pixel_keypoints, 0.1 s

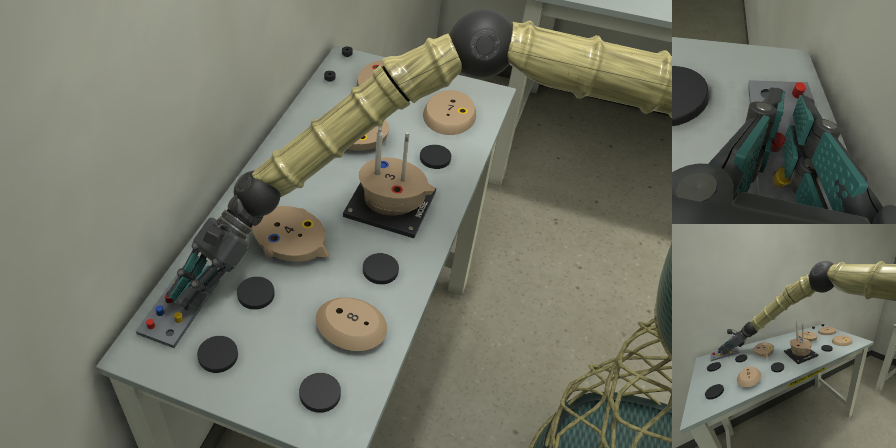R -279 132 1362, -58 82 -4, -74 -49 46, 12. Base. Camera 1932, 0 -68 -73

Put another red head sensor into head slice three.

R386523497352606499345598495
